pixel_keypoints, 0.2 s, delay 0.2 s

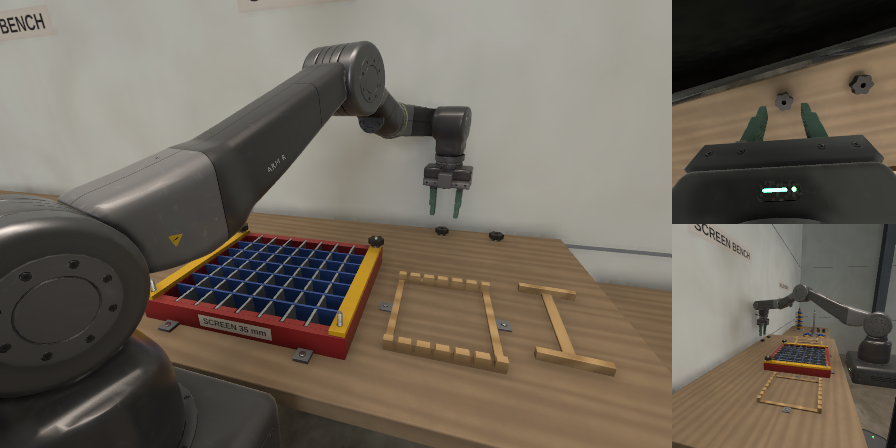R 285 -33 842, 5 91 42, 89 15 -44, 48. Base. Camera 345, -2 -93 -36

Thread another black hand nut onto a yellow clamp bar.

R611418504593481504620487504 B500500500
